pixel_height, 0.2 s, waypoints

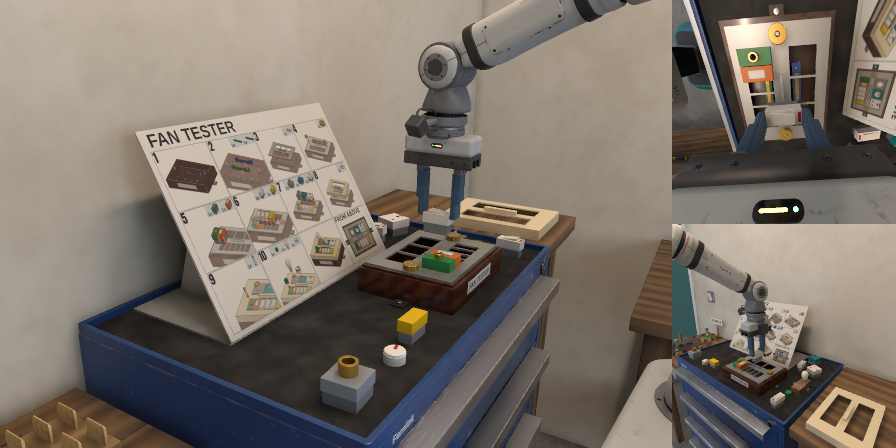R 168 270 928, 0 100 0, -85 0 53, 44. Camera 389, 0 30 95, 100 -1 0

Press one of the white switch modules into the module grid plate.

R450214118499501499491
